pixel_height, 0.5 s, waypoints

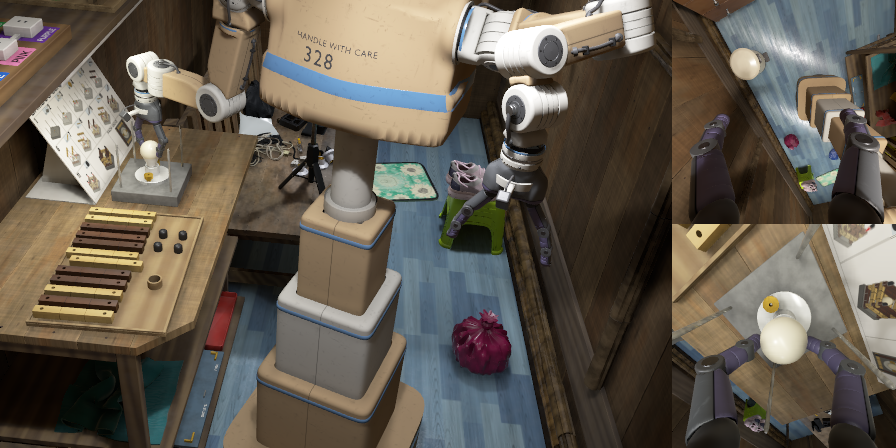R -431 989 1714, 0 100 -1, -78 1 62, 46, tips 0 -32 146, 0 31 146. L 303 646 894, 0 100 0, -92 0 40, 126, tips 0 75 146, 0 -74 147. Base. Camera 1113, 4 57 82, 100 -7 0

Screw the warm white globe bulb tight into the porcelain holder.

R149147126500534500485t500518495i500475492 L498243467500500500500 B500500500
